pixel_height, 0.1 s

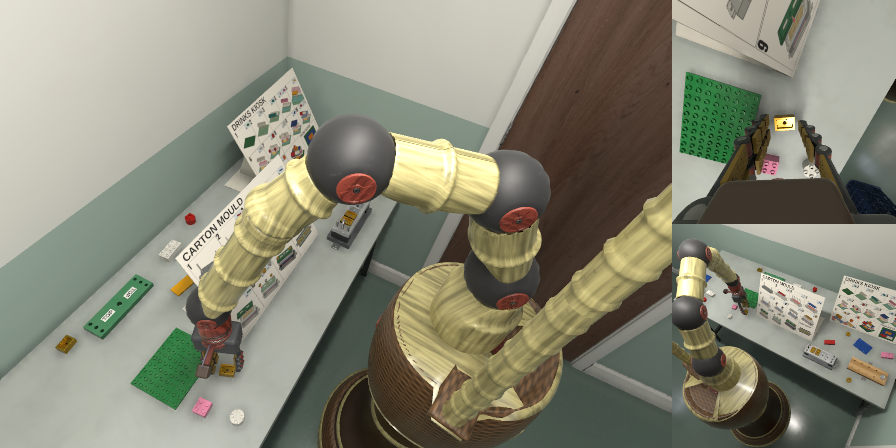R -157 944 361, 1 100 0, 100 -1 -8, 47. Base. Camera 993, 8 75 65, 99 -11 0

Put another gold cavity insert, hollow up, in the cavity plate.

R225363047500500500500 B500500500
